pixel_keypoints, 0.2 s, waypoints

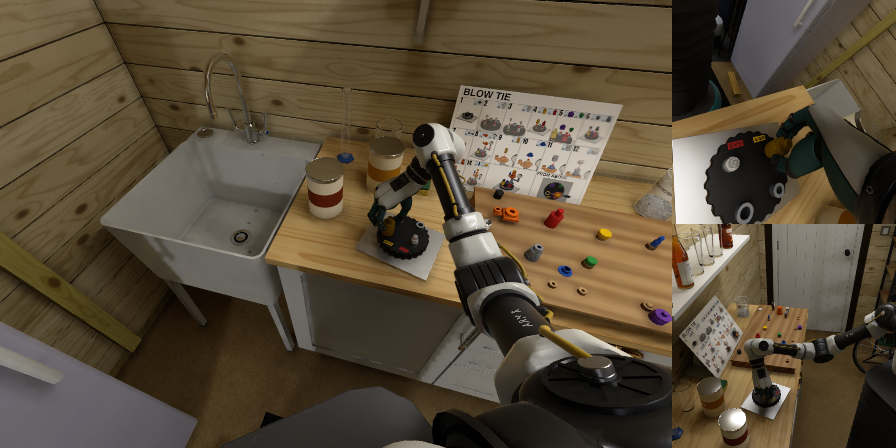R 135 -2 754, 0 67 75, -96 20 -18, 27, tips 15 25 124, 23 66 125, 6 68 125, -9 40 66, -22 39 59. Base. Head -21 48. Camera 1548, 0 -66 -75

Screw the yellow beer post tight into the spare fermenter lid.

R559444499559494498545500500t500499500i500498500m501496500r500500500l500500500 B500500500
